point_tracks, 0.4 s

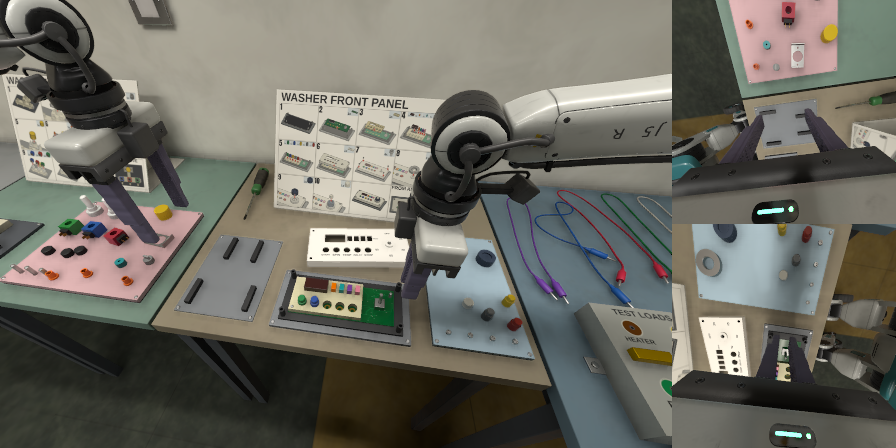R 120 99 427, -1 71 71, -14 70 -70, 17. L -289 -12 443, 0 71 70, 14 -70 70, 77. Base. Camera 451, 0 -71 -70
0: (427.6, 233.3, 0.343)
1: (408.1, 273.9, 0.440)
2: (409.3, 293.7, 0.414)
10: (123.4, 151.5, 0.358)
11: (179.8, 197.8, 0.477)
12: (145.2, 236.7, 0.409)
base: (0.000, 0.000, 0.000)

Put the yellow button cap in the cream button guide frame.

0: (503.2, 232.0, 0.344)
1: (467.6, 272.9, 0.442)
2: (472.6, 292.5, 0.416)
10: (123.5, 151.3, 0.358)
11: (179.9, 197.7, 0.477)
12: (145.3, 236.6, 0.408)
